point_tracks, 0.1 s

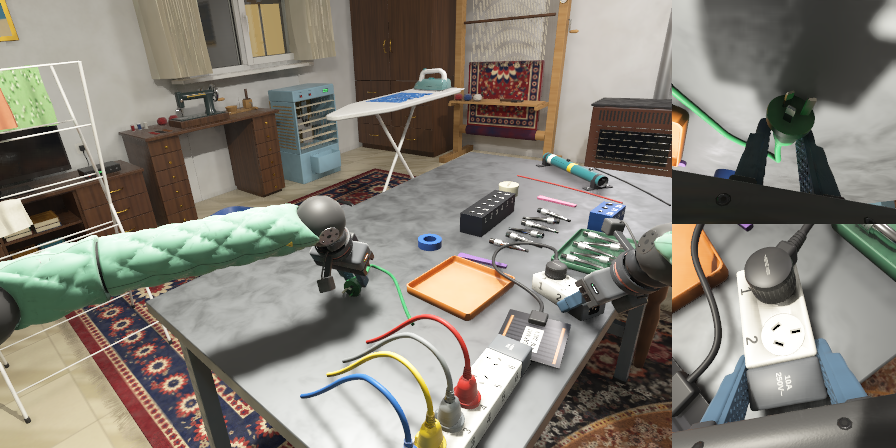R 444 140 776, -15 47 87, 94 -21 27, 55. L 43 115 891, 34 58 74, -86 -14 50, 24. Camera 498, -9 -91 -40
0: (627.1, 275.9, 0.672)
1: (561.9, 305.2, 0.766)
2: (594.0, 294.7, 0.786)
10: (336.3, 247.3, 0.802)
11: (346.3, 275.8, 0.902)
12: (364.9, 280.2, 0.880)

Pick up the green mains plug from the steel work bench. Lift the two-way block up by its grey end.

0: (628.9, 265.3, 0.665)
1: (564.7, 296.1, 0.759)
2: (591.8, 286.2, 0.778)
10: (332.3, 246.1, 0.801)
11: (341.6, 278.0, 0.897)
12: (359.7, 282.3, 0.876)
